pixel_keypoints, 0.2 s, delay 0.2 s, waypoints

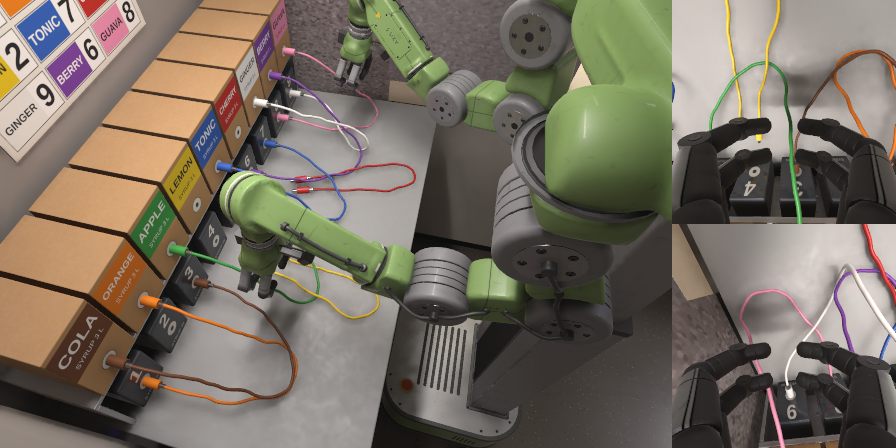R 44 -385 1130, -9 50 86, -45 75 -48, 24, tips 18 -20 131, 18 20 131, -18 20 131, -18 -20 131. L -129 96 811, -5 51 86, -34 80 -49, 25, tips 19 20 131, 18 -20 131, -18 -20 131, -18 20 131. Base. Camera 1721, -4 -56 -83

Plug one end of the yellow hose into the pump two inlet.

R521229500520279501510296498t500500499i500500500m500500500r500500500 L434526611434580598444549599t500501501i500499500m500499501r500501500 B500500500
